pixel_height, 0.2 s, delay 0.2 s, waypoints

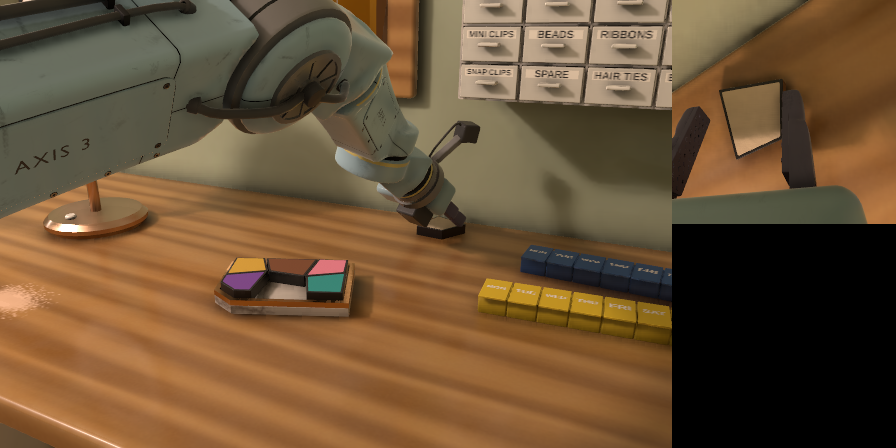R 158 275 795, 59 64 49, 64 0 -77, 58. Camera 306, -1 33 94, 100 2 0

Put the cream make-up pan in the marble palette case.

R452220025500499500494
